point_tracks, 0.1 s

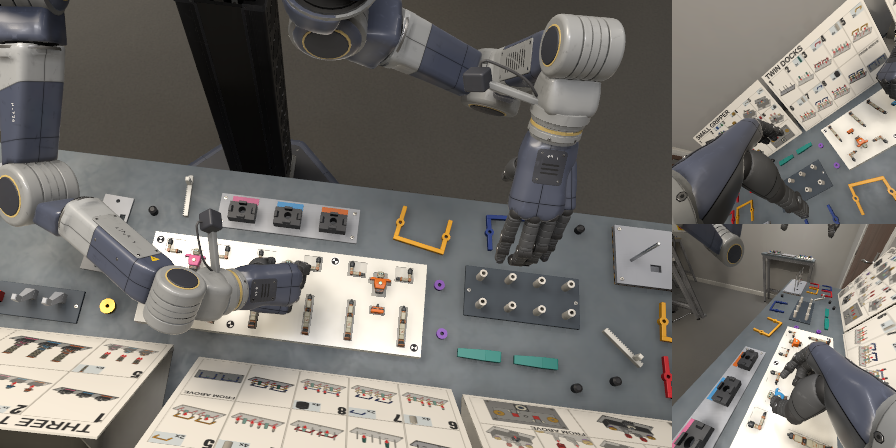R -83 65 956, 4 -15 99, 99 13 -2, 17, tips 15 24 124, 15 69 125, 6 43 74, -10 40 66, -21 39 60. L 227 -12 786, -3 35 94, 12 -93 35, 96, tips 15 12 123, 21 -106 124, 4 -106 125, -13 -107 122, -28 -104 102. Base. Camera 1006, 2 -35 -93
0: (272.6, 281.6, 0.838)
1: (272.3, 261.5, 0.956)
2: (294.7, 264.4, 0.956)
3: (0.015, 0.024, 0.124)
4: (0.015, 0.069, 0.125)
5: (0.006, 0.043, 0.074)
6: (-0.010, 0.040, 0.066)
7: (-0.021, 0.039, 0.060)
10: (537.1, 175.3, 0.674)
11: (506.9, 174.8, 0.807)
12: (504.9, 255.2, 0.766)
13: (0.015, 0.012, 0.123)
14: (0.021, -0.106, 0.124)
15: (0.004, -0.106, 0.125)
16: (-0.013, -0.107, 0.122)
17: (-0.028, -0.104, 0.102)
base: (0.000, 0.000, 0.000)

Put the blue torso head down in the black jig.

0: (273.4, 284.3, 0.841)
1: (272.8, 263.1, 0.960)
2: (295.1, 266.1, 0.959)
10: (537.0, 175.3, 0.674)
11: (506.8, 174.9, 0.807)
12: (504.9, 255.3, 0.766)
